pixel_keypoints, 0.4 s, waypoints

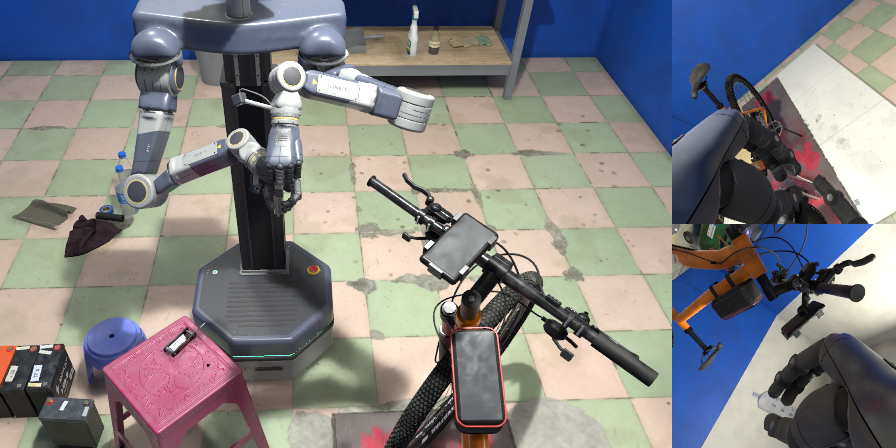R -127 -43 1417, -5 66 -75, 100 4 -3, 13, tips 15 30 125, 23 58 125, 6 58 125, -10 43 56, -22 42 51. L -130 -79 1381, -4 79 61, 1 -61 79, 9, tips 15 -33 124, 24 -56 126, 7 -58 125, -10 -41 58, -21 -40 53. Camera 1933, 2 -75 -66

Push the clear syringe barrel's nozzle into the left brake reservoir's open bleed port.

R449423500433470500452471500t500493500i500508500m500507500r500499500l501500500 L440375500441442497440449503t502487496i498507498m499504499r499499498l500498498
